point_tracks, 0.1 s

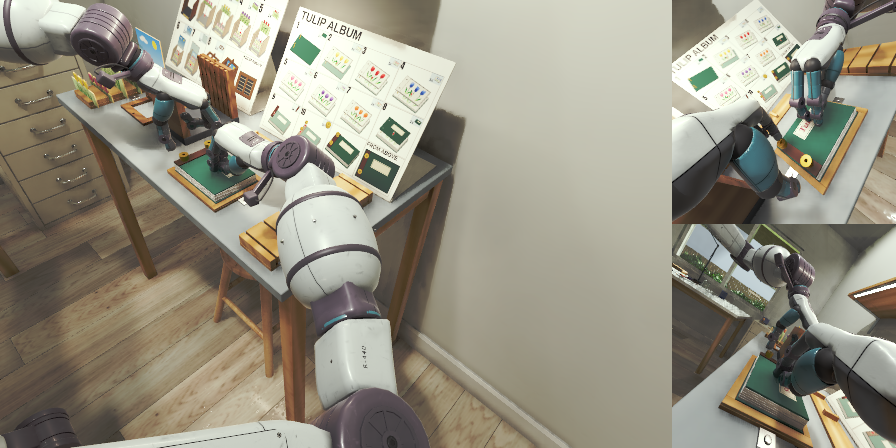R -237 -120 875, -47 29 84, -56 -83 -2, 0, tips 23 62 150, 35 69 156, 9 67 156. L -316 -184 914, -6 72 69, -96 16 -24, 50, tips 22 -11 153, 20 -108 154, 9 -54 92. Base. Camera 578, 6 -72 -69
0: (238.3, 140.4, 0.775)
1: (225.5, 170.2, 0.875)
2: (220.2, 162.4, 0.875)
3: (0.023, 0.062, 0.150)
4: (0.035, 0.069, 0.156)
5: (0.009, 0.067, 0.156)
10: (180.8, 88.4, 0.831)
11: (175.2, 141.5, 0.906)
12: (208.1, 137.9, 0.923)
13: (0.022, -0.011, 0.153)
14: (0.020, -0.108, 0.154)
15: (0.009, -0.054, 0.092)
base: (0.000, 0.000, 0.000)

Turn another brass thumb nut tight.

0: (237.7, 143.0, 0.780)
1: (225.3, 172.7, 0.880)
2: (220.0, 164.9, 0.880)
3: (0.021, 0.058, 0.152)
4: (0.033, 0.061, 0.153)
5: (0.009, 0.062, 0.153)
10: (176.8, 91.8, 0.822)
11: (172.0, 145.1, 0.897)
12: (204.4, 141.6, 0.914)
13: (0.022, -0.012, 0.154)
14: (0.021, -0.104, 0.155)
